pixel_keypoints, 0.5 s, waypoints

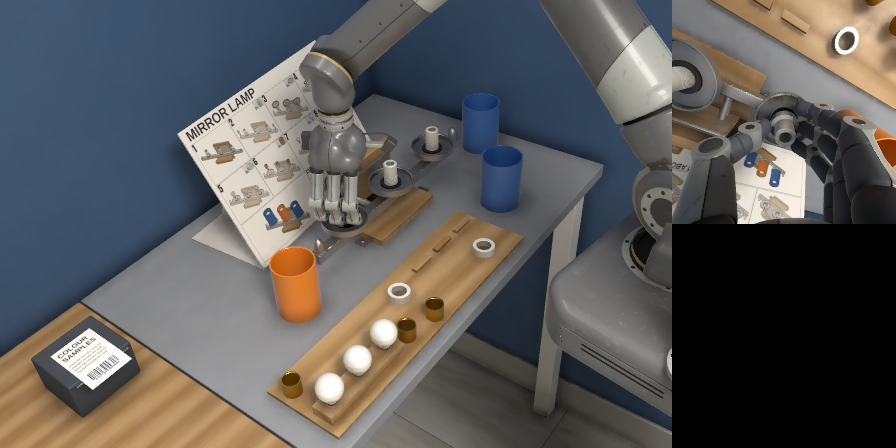R 14 -32 1379, 8 80 60, -27 59 -76, 35, tips 0 -29 175, 30 22 177, 0 29 178, -30 22 177. Base. Camera 948, -9 -78 -62

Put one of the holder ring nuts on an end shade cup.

R505392499519471488498477514t500507498i500500500m500490497r500500500 B500500500
